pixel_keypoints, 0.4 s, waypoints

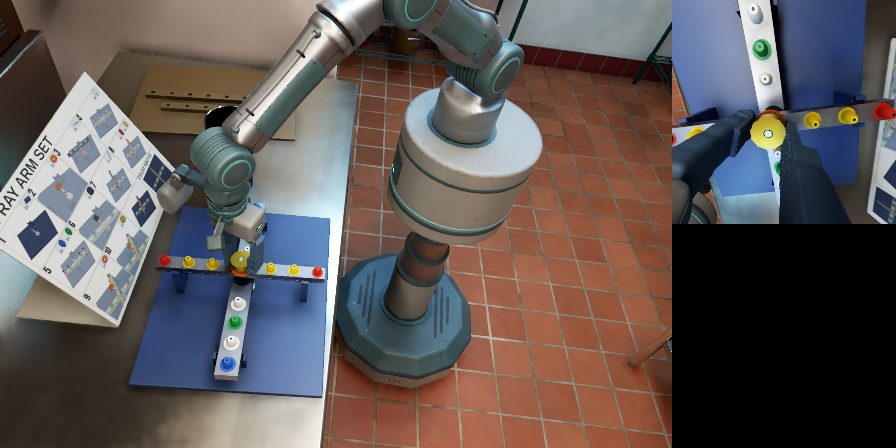R -194 62 937, -10 64 76, -90 -39 22, 36. Base. Camera 1777, 10 -64 -76

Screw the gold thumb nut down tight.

R392485498412557499380538498 B501500500
